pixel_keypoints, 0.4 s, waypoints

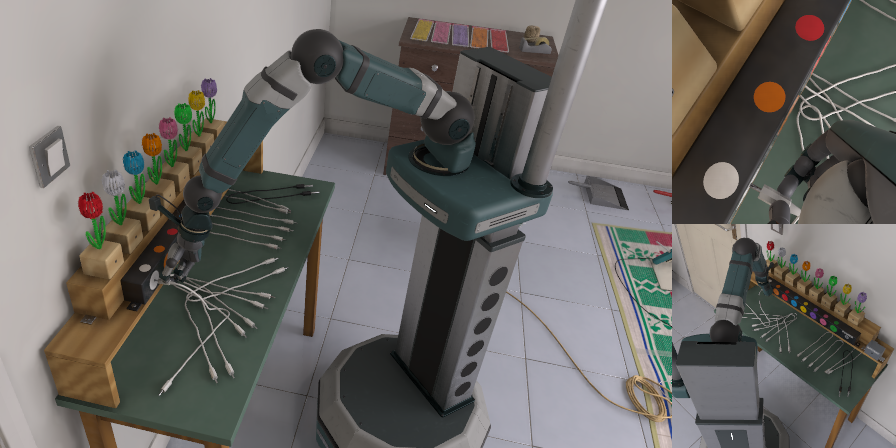R -370 134 1256, -48 87 -12, 12 20 97, 0, tips 18 35 106, 19 55 108, 6 45 63. Base. Camera 1040, 7 -80 -59

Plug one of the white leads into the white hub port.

R358519500328590503331591498t502507497i502491495m500500500 B500500500
